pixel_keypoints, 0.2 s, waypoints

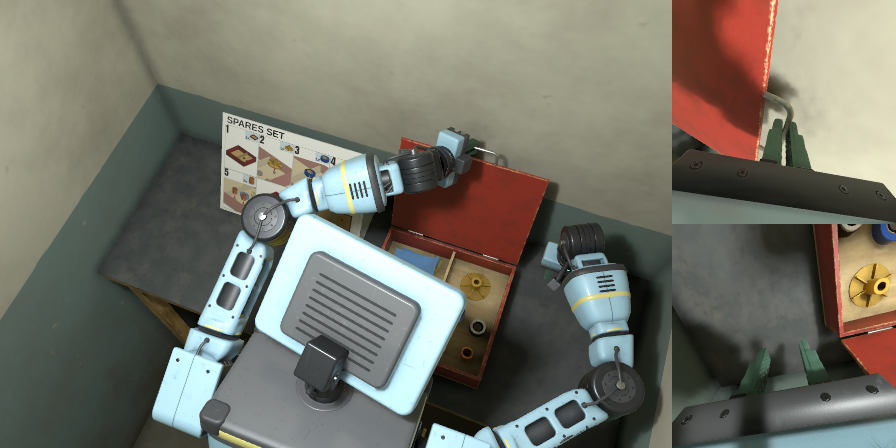R 525 130 1524, 7 46 88, -91 -33 24, 40. L 295 -168 1398, 65 -32 69, 14 -84 -53, 7. Base. Camera 1591, -8 -46 -88

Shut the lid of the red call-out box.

L602409495634381497631395495 B500500500
